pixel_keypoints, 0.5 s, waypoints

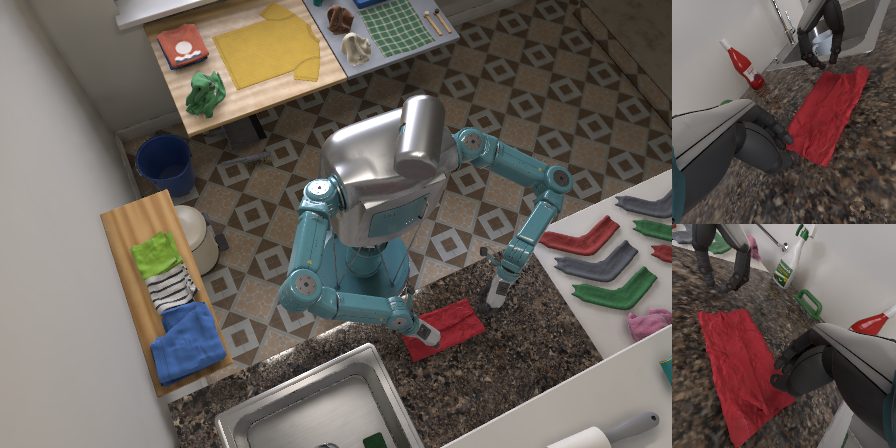R 274 339 1551, 8 28 96, 83 52 -22, 9, tips 16 35 123, 21 58 125, 4 60 125. L 458 247 1600, -21 39 90, 16 -89 42, 12, tips 16 -33 124, 21 -60 125, 4 -62 125. Base. Camera 2539, 3 -40 -92

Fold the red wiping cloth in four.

R603658495597661495610666492t500497501i500503500m500501500 L668593500649606498646622493t500501501i500499500m500500500 B500500500
